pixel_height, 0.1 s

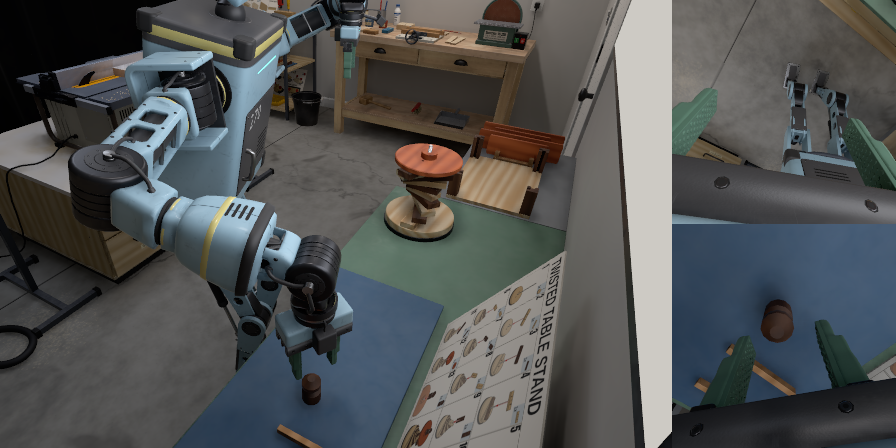R -19 592 446, 0 100 0, 88 0 48, 53. L 49 336 1300, 1 100 0, -13 0 -99, 110. Base. Camera 687, 2 57 82, 100 -3 0

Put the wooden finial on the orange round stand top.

R311368091500497500500 L348067351 B500500500
